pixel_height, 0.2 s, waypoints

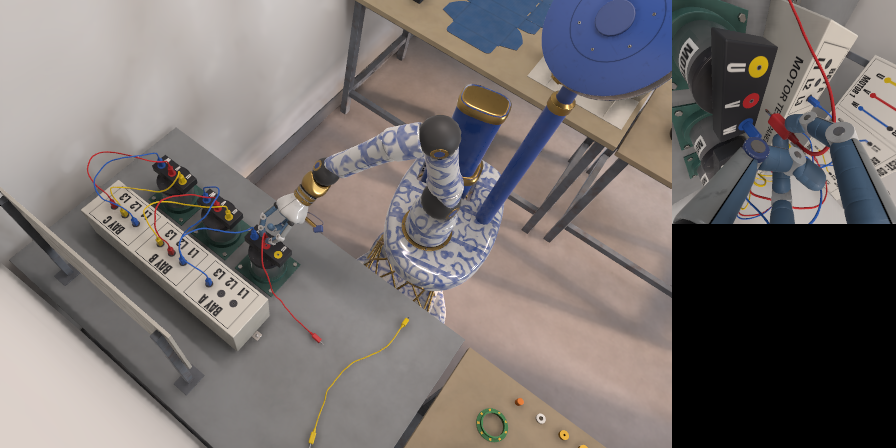R -83 1276 654, -61 66 -45, -52 -75 -40, 20, tips 0 28 101, 12 3 144, -13 3 145. Base. Camera 1488, 7 87 48, 100 -8 0

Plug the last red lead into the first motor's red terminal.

R267236206500500500485t500500500i486498494m513498494 B500500500
